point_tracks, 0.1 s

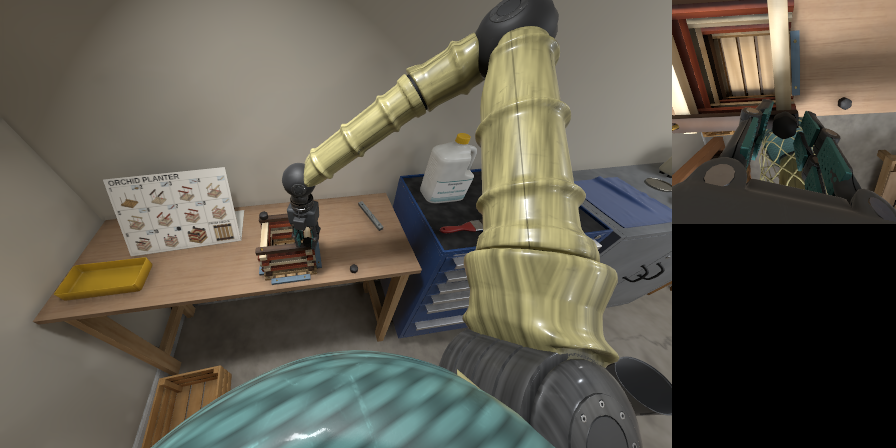R -93 49 785, 0 70 72, 98 14 -14, 40. Base. Head -27 46. Camera 781, 0 -69 -72
0: (302.6, 211.0, 0.699)
1: (297.4, 236.7, 0.789)
2: (315.1, 239.4, 0.781)
base: (0.000, 0.000, 0.000)
head: (-0.472, 0.803)

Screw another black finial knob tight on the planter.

0: (302.7, 211.0, 0.699)
1: (297.2, 239.8, 0.781)
2: (315.4, 236.2, 0.791)
